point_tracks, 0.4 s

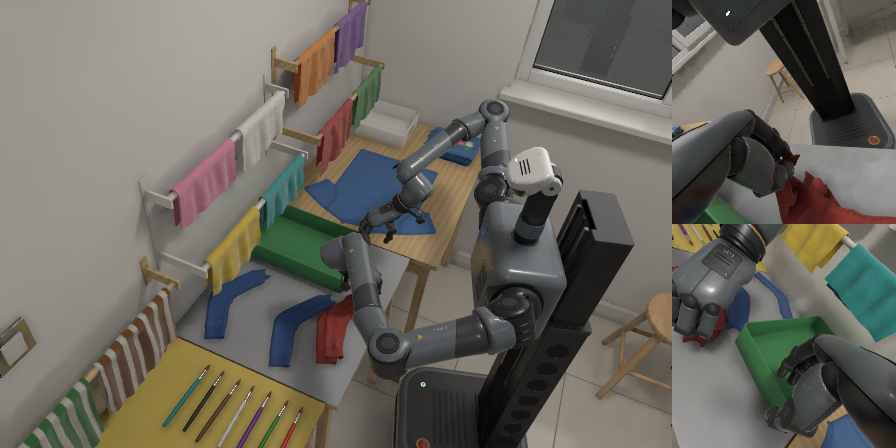R 129 50 1740, -6 72 69, -100 1 -10, 40, tips 17 18 123, 26 75 125, 6 75 124, -15 76 121. L 89 216 1653, -8 73 68, -96 14 -26, 0, tips 19 -45 120, 25 -60 125, 6 -58 125, -13 -53 121. Base. Camera 1346, 7 -73 -68
0: (380.8, 210.5, 1.658)
1: (385.6, 238.8, 1.743)
2: (366.7, 239.0, 1.737)
3: (0.017, 0.018, 0.123)
4: (0.026, 0.075, 0.125)
5: (0.006, 0.075, 0.124)
6: (-0.015, 0.076, 0.121)
10: (369.8, 268.6, 1.571)
11: (361.8, 296.3, 1.650)
12: (368.1, 295.1, 1.655)
13: (0.019, -0.045, 0.120)
14: (0.025, -0.060, 0.125)
15: (0.006, -0.058, 0.125)
16: (-0.013, -0.053, 0.121)
base: (0.000, 0.000, 0.000)

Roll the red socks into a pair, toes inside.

0: (380.8, 210.5, 1.658)
1: (385.7, 238.9, 1.743)
2: (366.6, 239.0, 1.737)
4: (0.026, 0.074, 0.125)
5: (0.006, 0.075, 0.125)
10: (371.6, 275.6, 1.585)
11: (361.8, 303.0, 1.662)
12: (368.0, 301.9, 1.668)
13: (0.021, -0.068, 0.108)
14: (0.023, -0.040, 0.117)
15: (0.006, -0.048, 0.120)
16: (-0.013, -0.052, 0.121)
